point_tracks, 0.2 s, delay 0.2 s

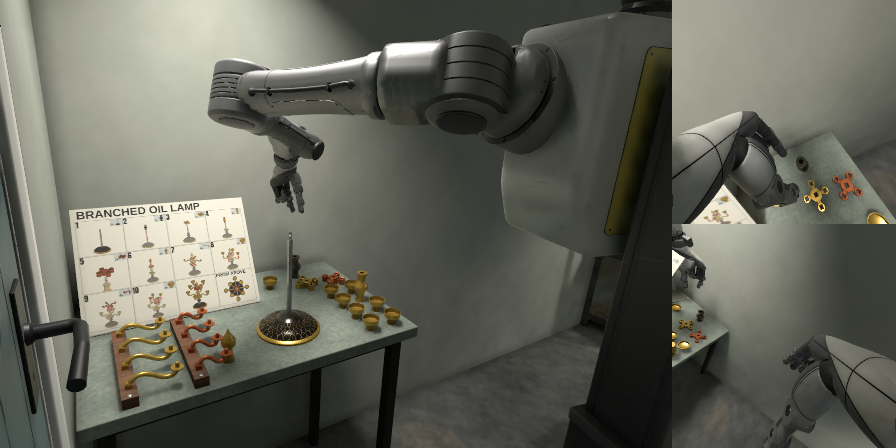R 438 -256 1145, 1 95 30, -55 -25 80, 104, tips 9 -10 133, 25 112 135, 7 113 135, -11 113 131. L -116 -47 1209, 28 93 23, 55 4 -84, 27, tips 14 -20 134, 17 -79 135, 6 -47 80, -11 -44 71. Base. Camera 543, 5 -96 -28
0: (498.4, 84.2, 1.109)
1: (513.9, 131.6, 1.096)
2: (475.4, 128.6, 1.194)
3: (0.009, -0.010, 0.133)
4: (0.025, 0.112, 0.135)
5: (0.007, 0.113, 0.135)
6: (-0.011, 0.113, 0.131)
10: (282.6, 167.0, 1.182)
11: (299.1, 206.8, 1.190)
12: (291.6, 206.7, 1.229)
13: (0.014, -0.020, 0.134)
14: (0.017, -0.079, 0.135)
15: (0.006, -0.047, 0.080)
16: (-0.011, -0.044, 0.071)
base: (0.000, 0.000, 0.000)

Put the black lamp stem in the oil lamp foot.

0: (498.5, 84.1, 1.108)
1: (514.0, 131.5, 1.096)
2: (475.4, 128.5, 1.194)
10: (276.0, 184.1, 1.199)
11: (294.3, 222.2, 1.214)
12: (287.1, 221.0, 1.254)
13: (0.013, -0.021, 0.134)
14: (0.016, -0.081, 0.135)
15: (0.007, -0.047, 0.080)
16: (-0.011, -0.043, 0.071)
